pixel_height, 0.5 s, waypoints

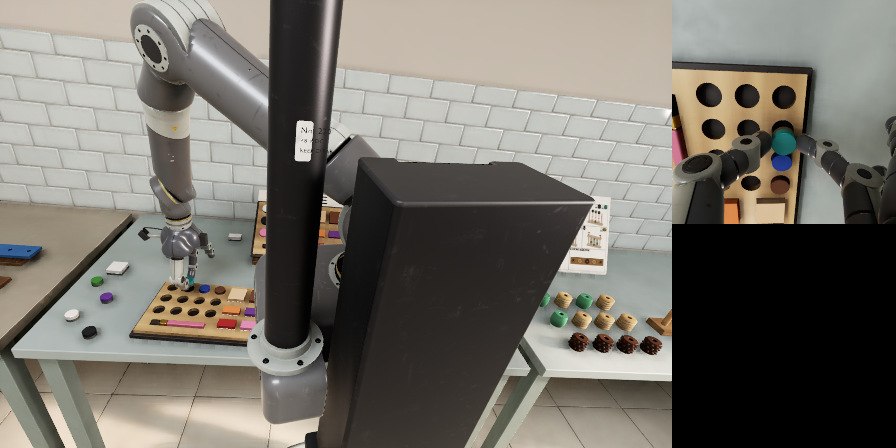R -342 628 756, 0 100 5, 0 -5 100, 24, tips 0 -25 176, 30 111 167, 0 23 178, -30 110 168. Base. Camera 689, 5 48 88, 99 -11 0

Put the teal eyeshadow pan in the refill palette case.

R186278055500500500485t500503499i500500500m500496499r500500500 B500500500
